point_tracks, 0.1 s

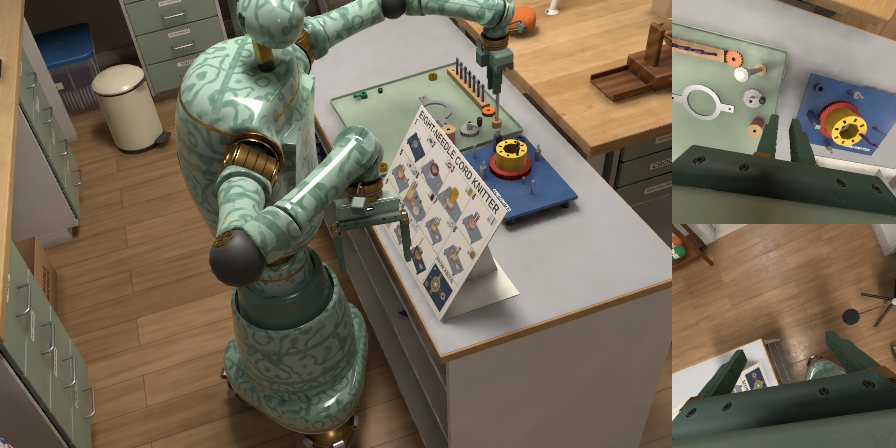R 72 66 1332, 16 94 31, -98 17 -3, 110. L 410 -355 1866, 13 73 67, 31 61 -73, 17. Base. Camera 1241, -12 -73 -68
0: (364.7, 197.1, 1.295)
1: (408.5, 252.7, 1.334)
2: (339.4, 264.9, 1.331)
10: (494.0, 44.2, 1.786)
11: (496.6, 89.1, 1.853)
12: (489.9, 82.4, 1.880)
base: (0.000, 0.000, 0.000)

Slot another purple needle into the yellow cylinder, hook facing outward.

0: (364.8, 197.1, 1.296)
1: (408.6, 252.7, 1.334)
2: (339.4, 264.9, 1.331)
10: (486.5, 33.9, 1.833)
11: (488.9, 78.1, 1.901)
12: (482.5, 71.6, 1.927)
